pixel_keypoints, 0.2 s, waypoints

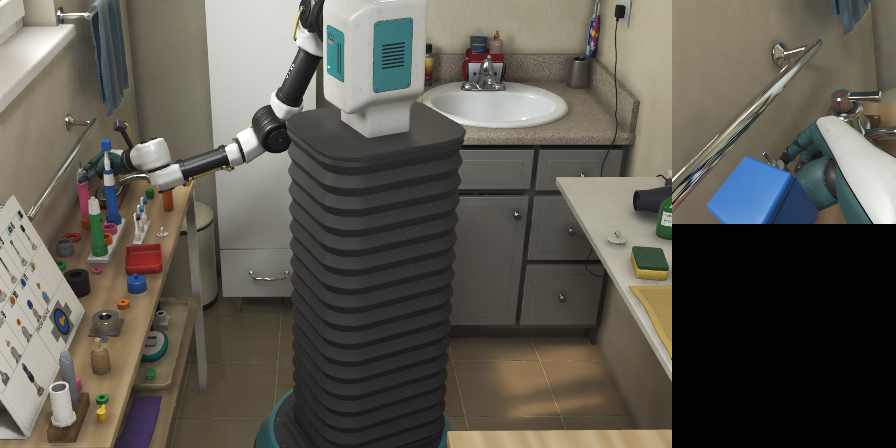R -650 -123 2299, -84 55 1, -27 -43 86, 11, tips 15 28 125, 15 64 126, 6 43 74, -10 40 66, -21 39 59. Base. Camera 1040, 0 -90 -44

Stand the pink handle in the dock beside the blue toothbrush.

R287389500248430502248425498t501520492i503479491m500500497r500500497l500500498
